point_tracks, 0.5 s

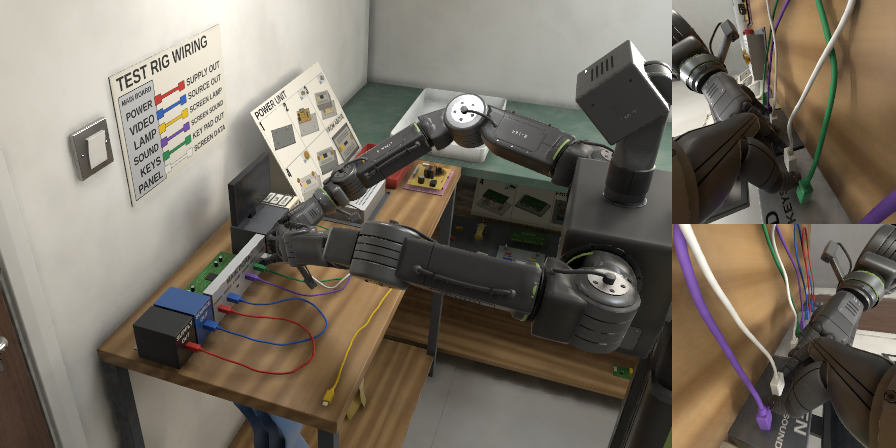R -121 33 1490, -70 42 58, -37 48 -80, 17, tips 12 19 104, 13 60 105, 6 37 61, -8 34 53, -18 34 48. L -150 72 1425, -73 38 56, -36 48 -80, 17, tips 12 -18 105, 13 -60 105, 5 -36 62, -8 -34 53, -18 -33 48. Base. Camera 851, 1 -85 -53
0: (318.5, 215.4, 1.421)
1: (286.0, 233.4, 1.505)
2: (279.1, 241.5, 1.475)
3: (0.012, 0.019, 0.104)
4: (0.013, 0.060, 0.105)
5: (0.006, 0.037, 0.061)
6: (-0.008, 0.034, 0.053)
7: (-0.018, 0.034, 0.048)
10: (305.6, 236.0, 1.357)
11: (263.1, 260.4, 1.410)
12: (270.7, 251.5, 1.440)
13: (0.012, -0.018, 0.105)
14: (0.013, -0.060, 0.105)
15: (0.005, -0.036, 0.062)
16: (-0.008, -0.034, 0.053)
17: (-0.018, -0.033, 0.048)
base: (0.000, 0.000, 0.000)

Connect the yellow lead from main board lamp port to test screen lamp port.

0: (318.8, 206.0, 1.406)
1: (286.4, 224.2, 1.492)
2: (279.2, 232.2, 1.463)
3: (0.013, 0.018, 0.105)
6: (-0.008, 0.034, 0.055)
7: (-0.017, 0.033, 0.050)
10: (305.5, 226.6, 1.343)
11: (262.5, 251.9, 1.395)
12: (270.1, 243.1, 1.425)
14: (0.013, -0.059, 0.105)
15: (0.005, -0.037, 0.062)
16: (-0.008, -0.034, 0.055)
17: (-0.017, -0.033, 0.050)
